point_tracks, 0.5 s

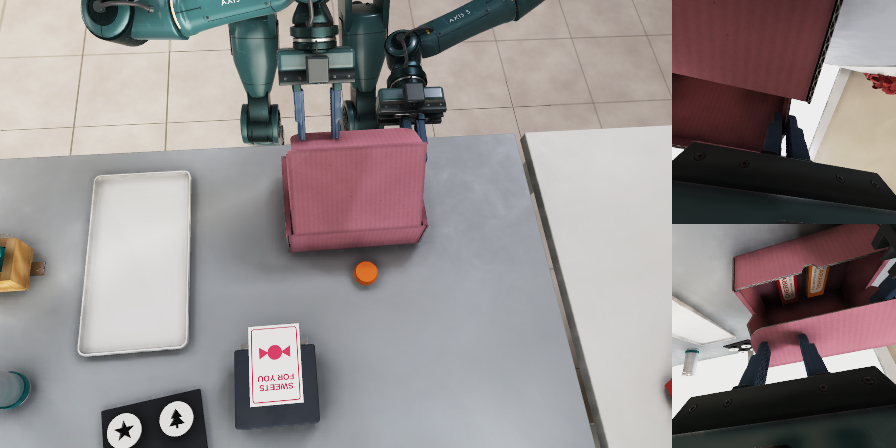R -27 -145 795, 3 92 40, 99 -7 8, 40. L 134 -111 848, 7 94 -34, 100 -5 6, 7. Base. Camera 1635, 5 -38 -92
0: (314.0, 47.8, 0.747)
1: (298.0, 130.5, 0.792)
2: (336.9, 128.5, 0.797)
10: (407.5, 93.6, 0.889)
11: (424.1, 155.1, 0.849)
12: (407.7, 155.8, 0.847)
base: (0.000, 0.000, 0.000)

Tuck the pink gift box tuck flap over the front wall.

0: (313.8, 41.9, 0.744)
1: (297.9, 126.1, 0.783)
2: (337.2, 124.0, 0.788)
10: (414.4, 71.1, 0.911)
11: (437.3, 129.8, 0.871)
12: (407.9, 130.8, 0.869)
